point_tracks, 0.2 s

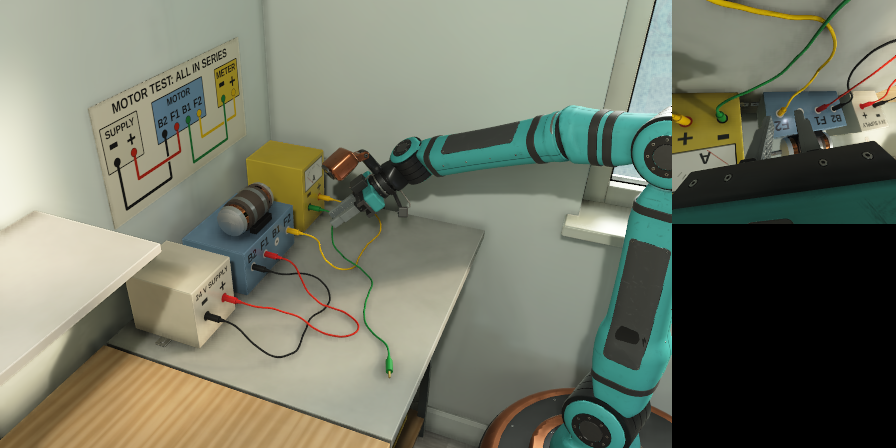R -1 -15 1466, -77 56 29, 6 53 -85, 30. Camera 854, 0 -85 -52
0: (375.6, 186.6, 1.431)
1: (334.1, 211.1, 1.487)
2: (335.5, 222.1, 1.445)

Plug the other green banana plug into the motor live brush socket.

0: (380.8, 195.3, 1.405)
1: (337.5, 224.4, 1.444)
2: (343.6, 235.8, 1.404)
